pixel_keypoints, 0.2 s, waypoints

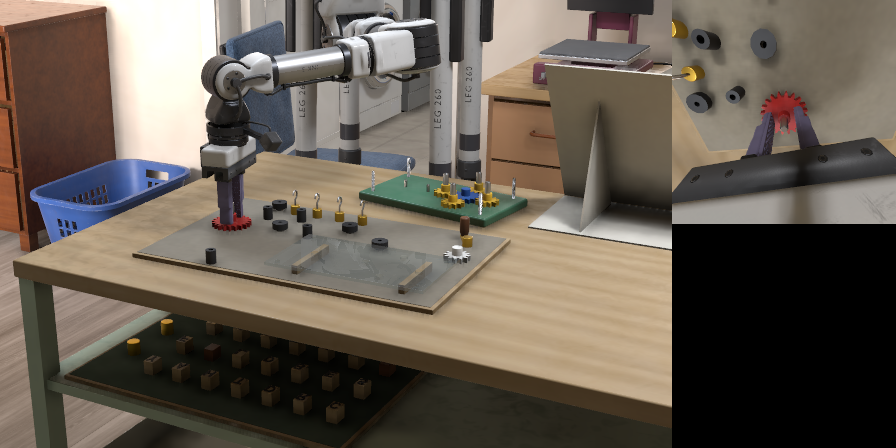R -171 -18 1832, 1 95 32, -34 31 -89, 29. Base. Camera 604, -1 -95 -32

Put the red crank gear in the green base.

R393377500397480493393485507
